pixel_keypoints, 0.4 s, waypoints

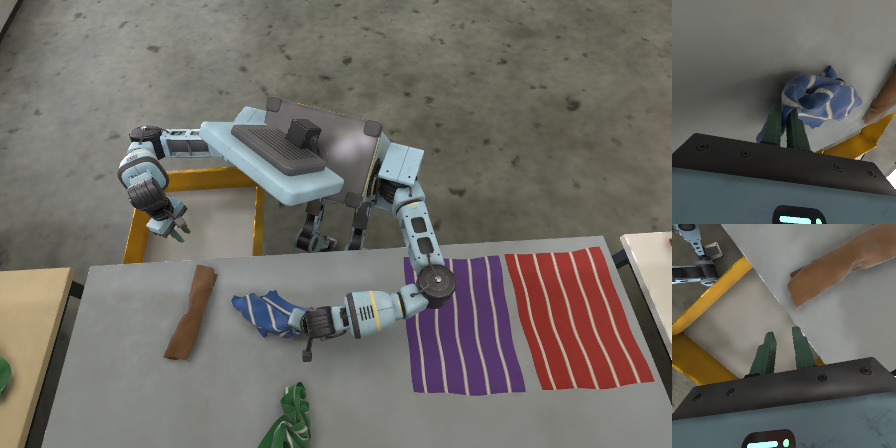R -482 33 1166, 12 55 82, -37 80 -48, 24. L -109 308 1123, -34 29 90, -88 -44 -19, 9. Base. Camera 2000, -5 -45 -89

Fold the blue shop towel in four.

R328481501 L486654509471654508476657507 B500500500
